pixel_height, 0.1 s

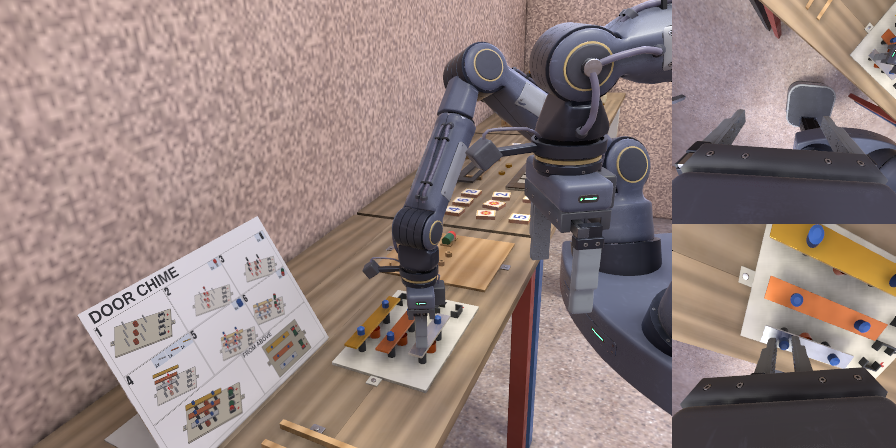R 109 594 856, 0 100 0, 9 0 100, 21. L 219 292 522, 0 100 0, 1 0 100, 110. Base. Camera 651, -3 38 93, 100 9 0

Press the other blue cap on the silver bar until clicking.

R420331068 L557272359500500500500 B500500500
